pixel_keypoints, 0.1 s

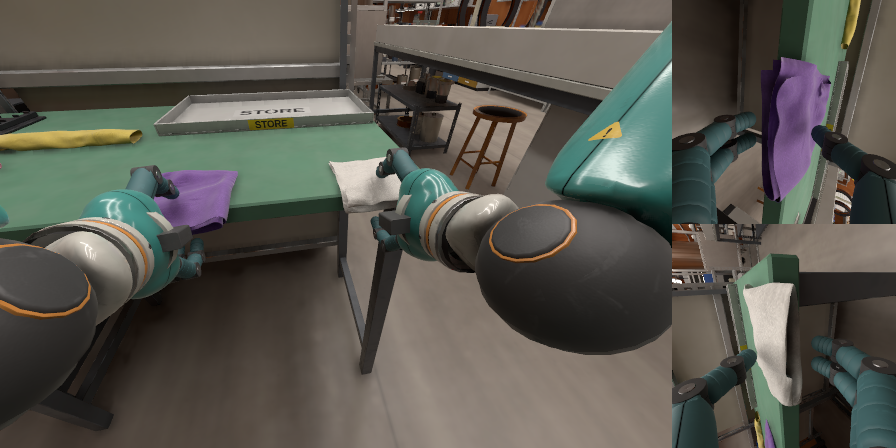R 69 -37 342, -18 -26 95, 8 96 28, 54, tips 0 -36 145, 12 35 147, -12 35 147. L -201 -4 305, -28 -19 94, -14 -96 -24, 55, tips 0 36 145, 12 -35 147, -12 -36 146. Base. Head -12 40. Camera 189, 0 -77 -64

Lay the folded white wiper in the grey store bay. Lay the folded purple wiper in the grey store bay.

R592484514545414508547495511t500500500i500500500m500501500 L296526524334444514353533516t500500500i500500500m500500500 B500500500
